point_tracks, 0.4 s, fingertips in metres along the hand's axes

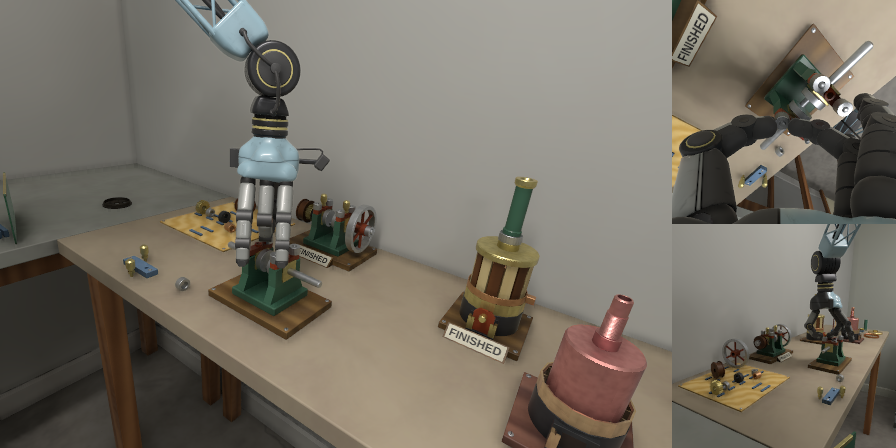R -123 21 684, -8 95 29, 9 30 -95, 12, tips 0 -20 158, 30 95 177, 0 15 160, -30 94 176. Base. Camera 1253, 9 -93 -36
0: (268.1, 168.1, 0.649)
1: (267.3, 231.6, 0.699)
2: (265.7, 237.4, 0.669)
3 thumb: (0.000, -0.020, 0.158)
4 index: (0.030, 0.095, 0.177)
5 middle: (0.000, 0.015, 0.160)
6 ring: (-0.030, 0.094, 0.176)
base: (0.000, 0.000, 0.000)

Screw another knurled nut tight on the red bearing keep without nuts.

0: (268.2, 168.9, 0.643)
1: (270.0, 233.2, 0.692)
2: (260.9, 235.4, 0.678)
3 thumb: (0.000, -0.017, 0.156)
4 index: (0.030, 0.095, 0.176)
5 middle: (0.000, 0.008, 0.157)
